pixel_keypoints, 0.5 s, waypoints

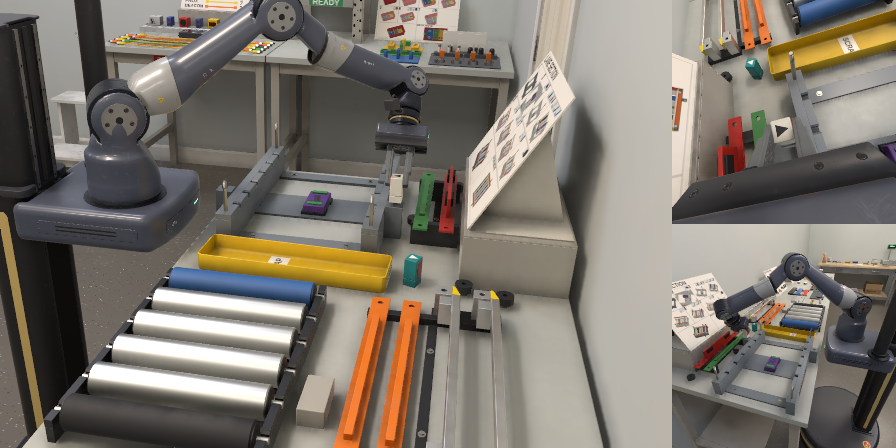R 129 -92 1505, -14 96 -26, -99 -10 14, 26. Base. Camera 666, 3 -91 -42

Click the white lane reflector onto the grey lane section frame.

R566357499564436500555435498 B500500500
